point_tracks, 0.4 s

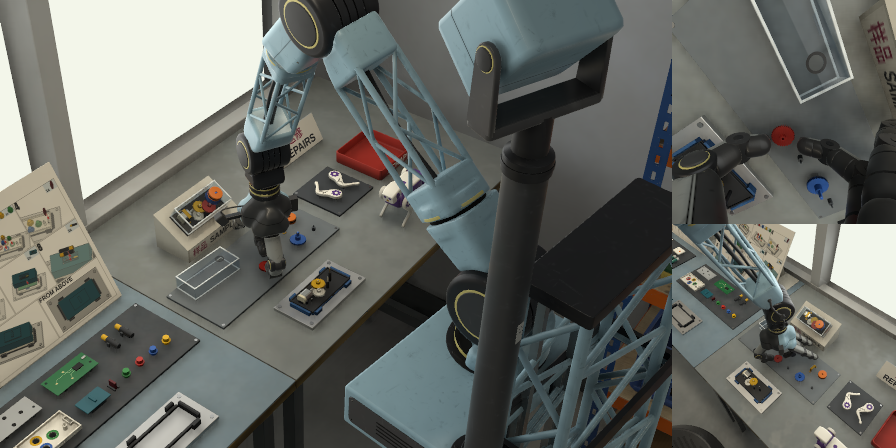R -140 76 2143, -2 78 63, -33 -60 73, 31, tips 0 -28 158, 30 123 159, 0 26 160, -30 125 157. Camera 2237, 1 -78 -63
0: (264.7, 214.2, 2.068)
1: (269.8, 268.3, 2.125)
2: (262.7, 252.7, 2.162)
3: (0.000, -0.028, 0.158)
4: (0.030, 0.123, 0.159)
5: (0.000, 0.026, 0.160)
6: (-0.030, 0.125, 0.157)

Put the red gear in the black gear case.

0: (264.8, 217.7, 2.073)
1: (269.9, 271.5, 2.130)
2: (262.8, 255.9, 2.167)
3: (0.000, -0.027, 0.158)
4: (0.030, 0.125, 0.157)
6: (-0.030, 0.124, 0.157)
